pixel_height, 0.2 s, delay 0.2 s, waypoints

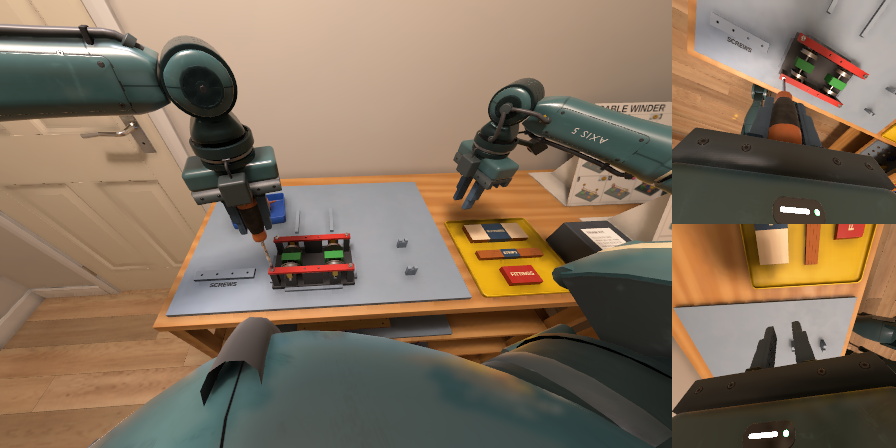R 297 341 397, 1 100 0, 23 0 -97, 23. L -135 272 256, 0 100 -1, 96 0 28, 29. Base. Head -18 47. Camera 499, 0 73 68, 100 0 0

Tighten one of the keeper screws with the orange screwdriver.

R462199157 L254223225500408500471 B499500500 E501500
